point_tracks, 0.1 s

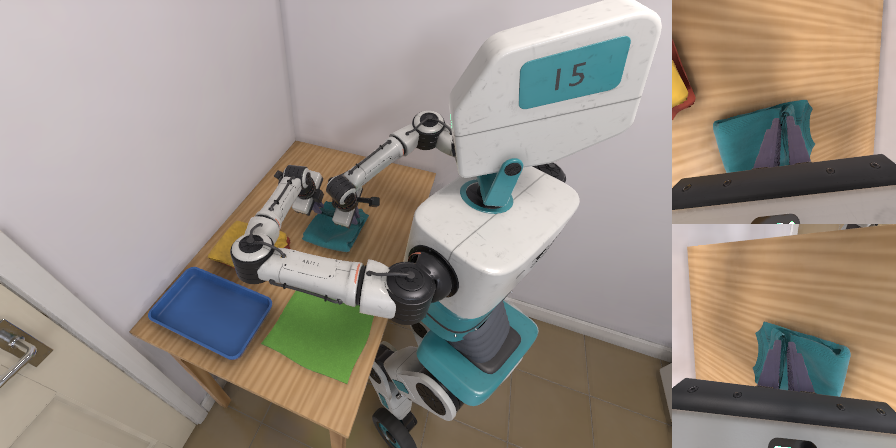R 62 -19 1109, 19 27 94, -33 92 -20, 11. L -60 -56 1147, 18 28 94, 33 -92 21, 11. Base. Camera 1662, -1 -68 -74
0: (348.1, 205.9, 0.996)
1: (355.2, 213.1, 1.112)
2: (352.2, 221.8, 1.106)
10: (308.8, 194.4, 1.034)
11: (319.3, 202.7, 1.151)
12: (316.2, 211.0, 1.144)
base: (0.000, 0.000, 0.000)

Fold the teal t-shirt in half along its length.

0: (347.5, 207.9, 0.997)
1: (354.1, 216.4, 1.112)
2: (352.1, 222.1, 1.108)
10: (308.5, 196.5, 1.035)
11: (318.6, 206.0, 1.151)
12: (316.6, 211.3, 1.147)
